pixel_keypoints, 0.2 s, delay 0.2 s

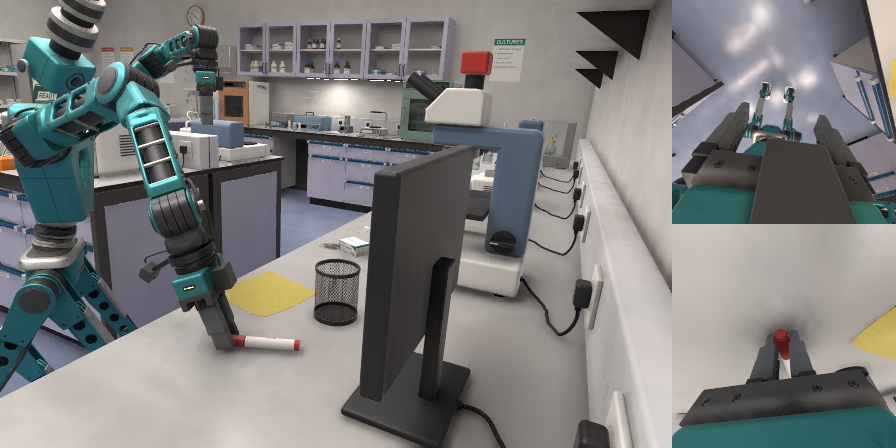R -175 178 709, 30 92 24, 6 -27 96, 19. L -357 -289 1228, -5 96 27, 31 27 -91, 94. Camera 388, 5 -96 -27

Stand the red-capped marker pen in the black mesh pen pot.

R373498488395610494397603471 L369274500
